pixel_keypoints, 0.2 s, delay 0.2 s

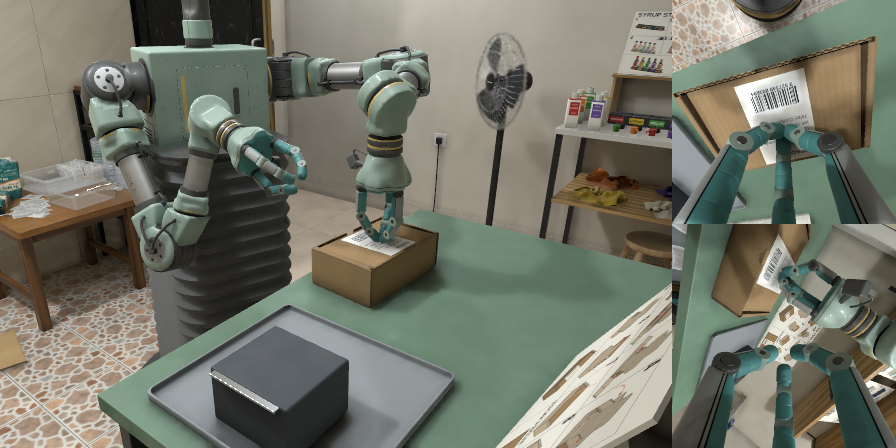R -77 -78 919, 72 54 -43, 26 -79 -55, 17, tips 0 -16 146, 14 8 146, -14 8 146. L 82 18 933, 0 92 38, 44 -34 83, 0, tips 0 8 147, 7 -2 147, -5 -3 147. Base. Camera 454, 1 -93 -38

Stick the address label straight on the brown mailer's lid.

R412385500454446500458420500i500501500m500500500 L538416514540506520533516508t500483490i478511485m522513484
